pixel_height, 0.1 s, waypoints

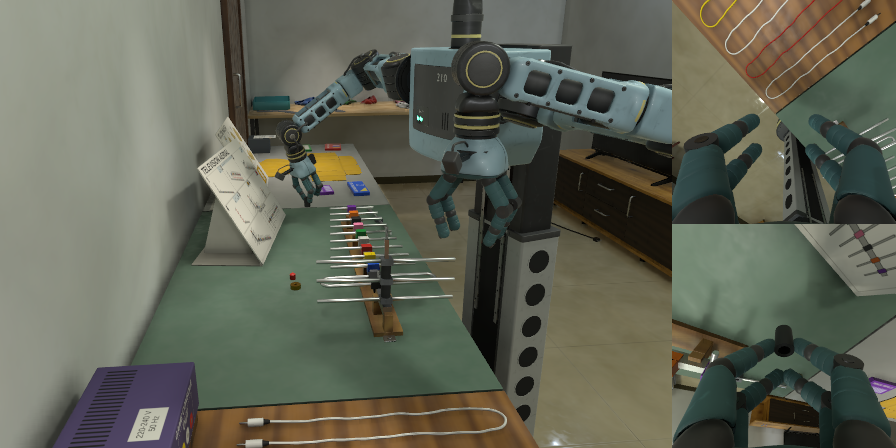R -85 488 1690, 27 94 20, -58 -1 82, 14, tips 18 -15 130, 19 15 131, -19 5 128, -19 -7 128. L 188 265 735, 2 100 0, -82 2 57, 50, tips 19 33 131, 19 -33 131, -19 -33 131, -19 33 131. Base. Camera 579, 0 33 94, 100 1 0

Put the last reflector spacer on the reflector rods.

R312193123499500499486t500509497i500484494m500494497r500506497 L470228314500500500501t500501500i500499500m500500500r500500500 B500500500
